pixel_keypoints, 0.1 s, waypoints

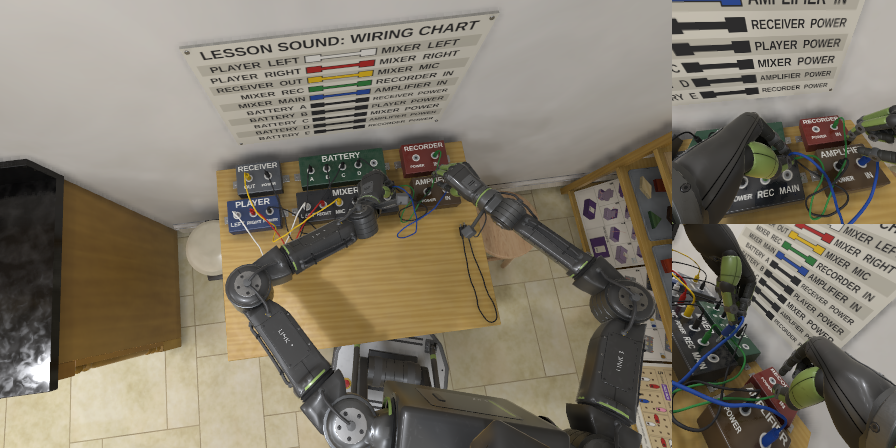R 291 -127 1054, -32 -17 93, -56 -76 -33, 6, tips 15 32 124, 16 62 126, 7 44 75, -9 40 66, -22 39 59. L 154 -104 1036, 56 2 83, 28 94 -21, 0, tips 15 -39 125, 17 -53 126, 7 -44 65, -10 -42 58, -21 -41 53. Base. Camera 1965, 0 -21 -98

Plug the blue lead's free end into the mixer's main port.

R625437507601440507596426505t500499501i500500500m500500500r500501499l500500500 L531440516553450512551440512t501490497i502510497m500500501r500500500l500501500 B500500500
